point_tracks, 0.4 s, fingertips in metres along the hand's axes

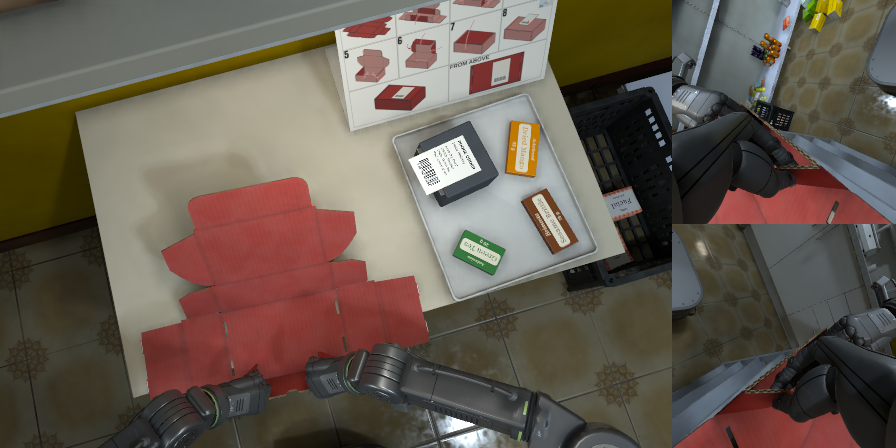R -16 254 963, -7 -13 99, -86 51 0, 0, tips 8 32 104, 18 39 102, 6 46 106, -8 36 47, -18 35 43. L -150 282 957, -7 -13 99, -99 -12 -9, 0, tips 8 -31 104, 18 -37 104, 5 -45 105, -9 -36 47, -18 -35 42. Base. Camera 1052, 0 -21 -98
0: (330.7, 396.5, 0.845)
1: (331.1, 363.6, 0.963)
2: (321.3, 369.4, 0.963)
3 thumb: (0.008, 0.032, 0.104)
4 index: (0.018, 0.039, 0.102)
5 middle: (0.006, 0.046, 0.106)
6 ring: (-0.008, 0.036, 0.047)
7 little: (-0.018, 0.035, 0.043)
10: (242.8, 416.8, 0.839)
11: (243.8, 383.1, 0.956)
12: (255.2, 384.2, 0.958)
13 thumb: (0.008, -0.031, 0.104)
14 index: (0.018, -0.037, 0.104)
15 middle: (0.005, -0.045, 0.105)
16 ring: (-0.009, -0.036, 0.047)
17 little: (-0.018, -0.035, 0.042)
base: (0.000, 0.000, 0.000)

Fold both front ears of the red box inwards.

0: (334.1, 388.4, 0.843)
1: (334.3, 356.9, 0.962)
2: (324.0, 361.8, 0.962)
3 thumb: (0.017, 0.057, 0.092)
4 index: (0.018, 0.038, 0.102)
5 middle: (0.004, 0.029, 0.096)
6 ring: (-0.009, 0.035, 0.047)
10: (238.0, 411.9, 0.837)
11: (239.2, 379.5, 0.955)
12: (250.7, 379.4, 0.956)
13 thumb: (0.021, -0.058, 0.090)
14 index: (0.018, -0.035, 0.103)
15 middle: (0.004, -0.029, 0.095)
